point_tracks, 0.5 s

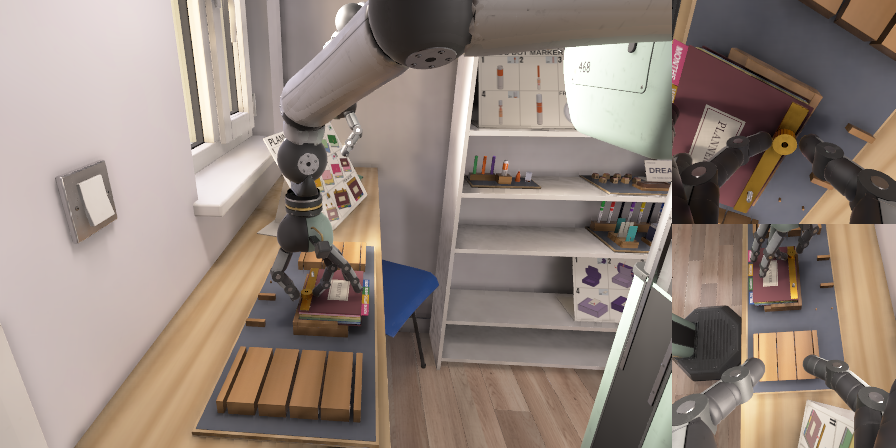R -4 -165 894, -5 97 -22, -100 -3 6, 31, tips 0 -25 145, 23 100 132, 0 24 147, -23 102 129. L -51 115 714, 0 92 38, -95 12 -29, 22, tips 0 22 144, 23 -87 140, 0 -18 146, -23 -85 141. Base. Camera 455, 0 -92 -38
0: (335.4, 98.6, 0.921)
1: (344.6, 148.4, 0.893)
2: (321.4, 147.9, 0.896)
3: (0.000, -0.025, 0.145)
4: (0.023, 0.100, 0.132)
5: (0.000, 0.024, 0.147)
6: (-0.023, 0.102, 0.129)
10: (303.7, 225.6, 0.668)
11: (294.0, 290.5, 0.708)
12: (317.4, 286.5, 0.720)
13: (0.000, 0.022, 0.144)
14: (0.023, -0.087, 0.140)
15: (0.000, -0.018, 0.146)
16: (-0.023, -0.085, 0.141)
base: (0.000, 0.000, 0.000)

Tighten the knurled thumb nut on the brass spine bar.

0: (335.5, 98.8, 0.921)
1: (344.6, 148.5, 0.893)
2: (321.5, 148.1, 0.896)
4: (0.023, 0.104, 0.128)
10: (303.9, 225.4, 0.668)
11: (300.3, 289.8, 0.710)
12: (311.9, 286.7, 0.719)
13: (0.000, 0.016, 0.144)
14: (0.023, -0.102, 0.130)
15: (0.000, -0.010, 0.145)
16: (-0.023, -0.102, 0.129)
